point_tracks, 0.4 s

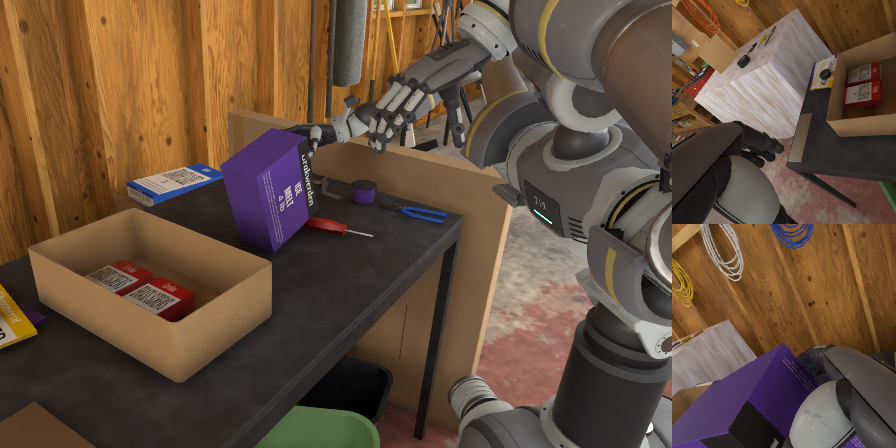R -101 -163 1160, -55 67 -50, -82 -30 49, 81, tips 11 -8 103, 16 99 97, 2 98 101, -12 98 97, -23 93 82. L 92 -94 590, -6 89 45, 98 -4 20, 81, tips 13 10 103, 18 -89 104, 3 -90 105, -11 -90 102, -24 -88 86. Camera 1366, 6 -90 -44
0: (319.6, 118.2, 1.220)
1: (307.3, 154.6, 1.135)
2: (271.7, 144.0, 1.184)
3: (0.011, -0.008, 0.103)
4: (0.016, 0.099, 0.097)
5: (0.002, 0.098, 0.101)
6: (-0.012, 0.098, 0.097)
7: (-0.023, 0.093, 0.082)
10: (432.5, 25.4, 0.535)
11: (459.2, 138.6, 0.600)
12: (374.1, 139.3, 0.579)
13: (0.013, 0.010, 0.103)
14: (0.018, -0.089, 0.104)
15: (0.003, -0.090, 0.105)
16: (-0.011, -0.090, 0.102)
17: (-0.024, -0.088, 0.086)

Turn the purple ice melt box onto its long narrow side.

0: (320.4, 105.4, 1.208)
1: (310.1, 147.7, 1.138)
2: (274.9, 137.1, 1.184)
3: (0.014, 0.023, 0.103)
4: (0.017, 0.084, 0.102)
5: (0.003, 0.083, 0.103)
6: (-0.010, 0.092, 0.099)
10: (375.6, 48.7, 0.572)
11: (407.0, 151.5, 0.639)
12: (324.7, 151.0, 0.627)
